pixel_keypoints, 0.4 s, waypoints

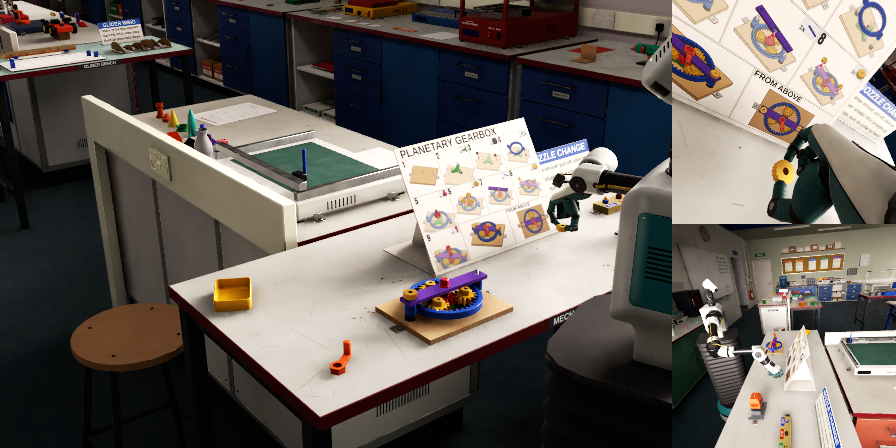R 590 15 2114, 5 94 33, -38 -29 88, 15, tips 17 25 107, 18 66 108, 6 45 63, -10 43 56, -22 41 51. Base. Camera 885, -3 -92 -38

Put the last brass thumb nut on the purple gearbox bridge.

R699444472702513475696511468t500508497i502489495m500500500r500500500l501499501 B500500500
